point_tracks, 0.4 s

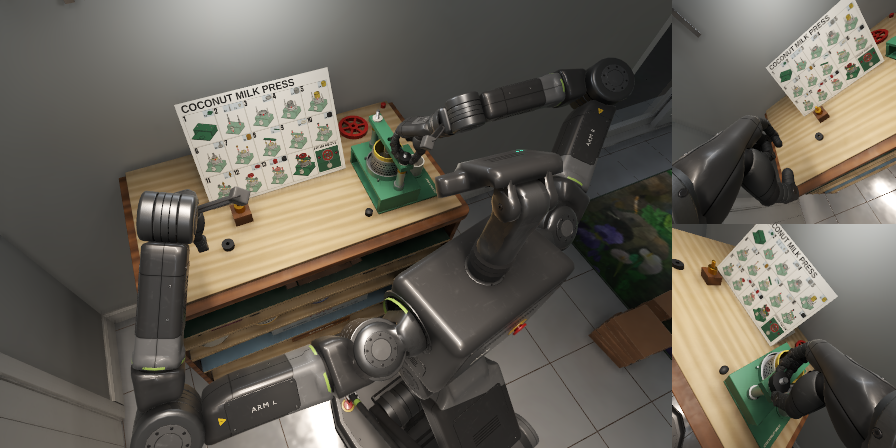R 179 -173 1042, -1 55 83, -74 -56 36, 24, tips 15 28 124, 25 67 125, 7 66 125, -10 43 56, -22 41 51. L -259 16 775, -1 56 83, 41 76 -51, 21, tips 17 -22 107, 17 -72 108, 6 -43 74, -10 -40 66, -22 -39 60. Base. Camera 977, 1 -55 -83
0: (413.1, 119.5, 0.942)
1: (412.0, 159.7, 1.034)
2: (398.2, 151.2, 1.050)
3: (0.015, 0.028, 0.124)
4: (0.025, 0.067, 0.125)
5: (0.007, 0.066, 0.125)
6: (-0.010, 0.043, 0.056)
7: (-0.022, 0.041, 0.051)
10: (179.3, 192.1, 0.676)
11: (201.3, 239.6, 0.765)
12: (196.2, 223.2, 0.785)
13: (0.017, -0.022, 0.107)
14: (0.017, -0.072, 0.108)
15: (0.006, -0.043, 0.074)
16: (-0.010, -0.040, 0.066)
17: (-0.022, -0.039, 0.060)
base: (0.000, 0.000, 0.000)

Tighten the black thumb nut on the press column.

0: (412.3, 119.9, 0.940)
1: (408.0, 159.4, 1.033)
2: (400.7, 152.7, 1.046)
3: (0.023, 0.058, 0.113)
4: (0.021, 0.048, 0.120)
5: (0.006, 0.051, 0.118)
6: (-0.011, 0.043, 0.056)
7: (-0.021, 0.041, 0.051)
10: (179.5, 192.0, 0.675)
11: (201.5, 239.6, 0.765)
12: (196.4, 223.1, 0.785)
17: (-0.021, -0.039, 0.060)
